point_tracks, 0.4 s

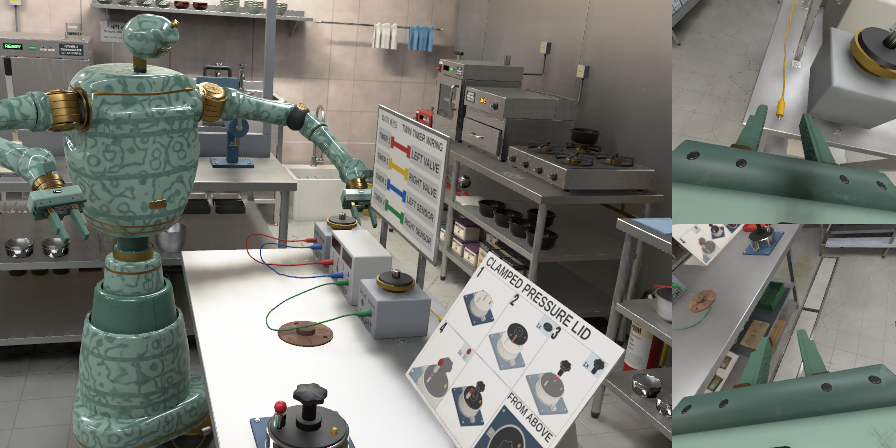R -564 24 1544, 55 75 -38, -71 17 -69, 34. L 93 -2 2194, 19 80 -57, -96 2 -29, 42. Base. Camera 708, 7 -95 -29
0: (51.7, 193.7, 1.590)
1: (85.5, 232.0, 1.562)
2: (61.7, 236.5, 1.525)
10: (357.3, 192.1, 2.262)
11: (355.8, 222.7, 2.185)
12: (374.9, 222.3, 2.203)
base: (0.000, 0.000, 0.000)

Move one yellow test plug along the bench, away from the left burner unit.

0: (51.8, 193.6, 1.590)
1: (85.6, 232.0, 1.562)
2: (61.8, 236.5, 1.525)
10: (360.2, 204.5, 2.239)
11: (359.8, 236.1, 2.162)
12: (378.9, 235.2, 2.182)
